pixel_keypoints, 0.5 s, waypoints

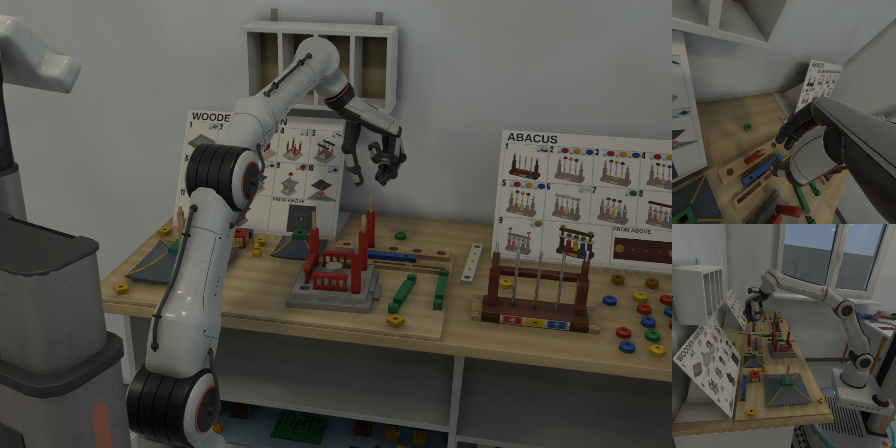R 76 -106 1657, -1 93 38, 94 -12 31, 31, tips 21 40 177, 33 93 178, 9 92 178, -14 57 94, -30 55 85. Base. Camera 751, 1 -92 -39

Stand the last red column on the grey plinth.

R535358515524437517543434515t500500500i500499500m500499500r500500500l500500499
